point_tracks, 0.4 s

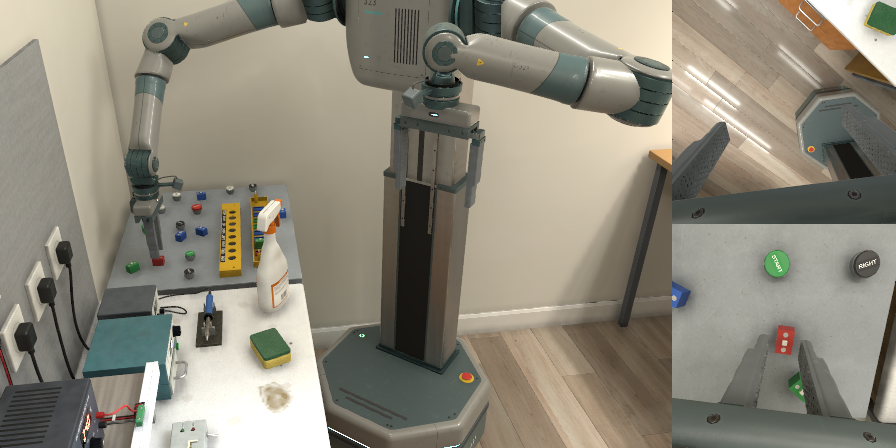R -498 72 1770, 1 88 47, 3 47 -88, 34. L 180 -62 1169, 1 88 48, -83 -26 49, 128. Base. Camera 948, -1 -88 -48
0: (148.8, 210.3, 1.713)
1: (157.5, 243.9, 1.794)
2: (153.2, 253.9, 1.746)
10: (437.7, 127.1, 1.112)
11: (397.8, 180.3, 1.206)
12: (471.3, 199.0, 1.133)
base: (0.000, 0.000, 0.000)

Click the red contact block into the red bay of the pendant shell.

0: (150.6, 218.7, 1.725)
1: (159.1, 251.8, 1.805)
2: (155.0, 261.7, 1.759)
10: (437.7, 127.1, 1.112)
11: (397.8, 180.3, 1.206)
12: (471.2, 199.0, 1.133)
